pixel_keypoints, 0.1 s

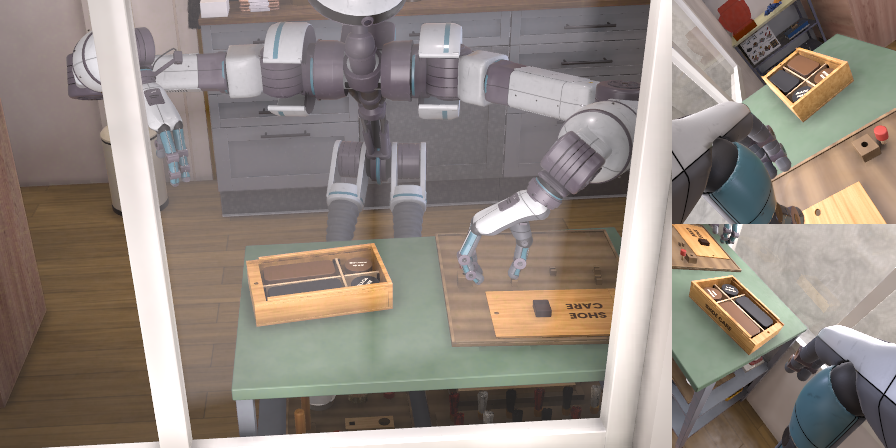R -348 -129 1963, 4 88 48, 44 41 -80, 119, tips 21 -14 152, 30 130 154, 6 130 155. L 293 84 1717, 2 89 46, 100 -2 1, 45, tips 22 -24 153, 30 -89 155, 6 -91 155. Camera 1002, -4 -88 -47

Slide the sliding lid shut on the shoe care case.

R328328500325390500345425500t500500500i500500500m500500500 L692478500708564499668565501t499500500i500500500m500500500
